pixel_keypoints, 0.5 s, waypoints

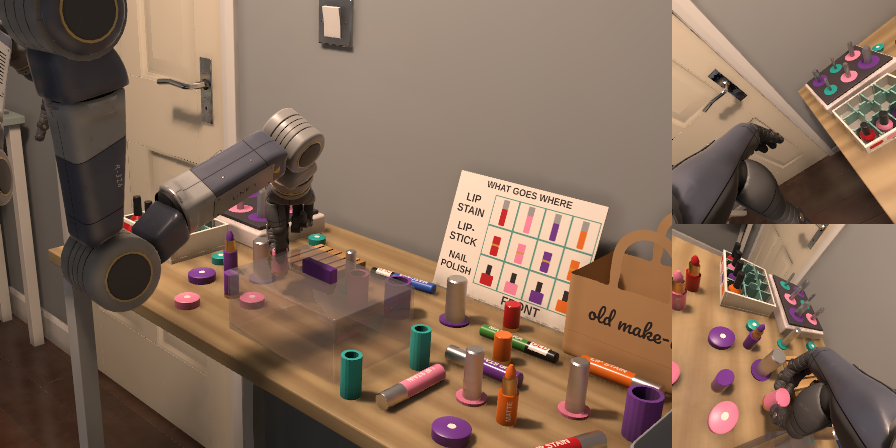R -89 43 1279, -1 94 34, -11 -34 94, 17, tips 15 29 124, 24 61 125, 6 62 125, -9 40 63, -21 39 57. L -499 -176 1520, -2 94 33, -70 22 -68, 96, tips 15 12 123, 21 -106 124, 4 -106 125, -13 -107 122, -28 -104 102. Base. Camera 539, 2 -94 -33

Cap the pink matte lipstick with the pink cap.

R441420497442533503442526492t501512497i499494499m500494498r499500495l500500497 L229263500
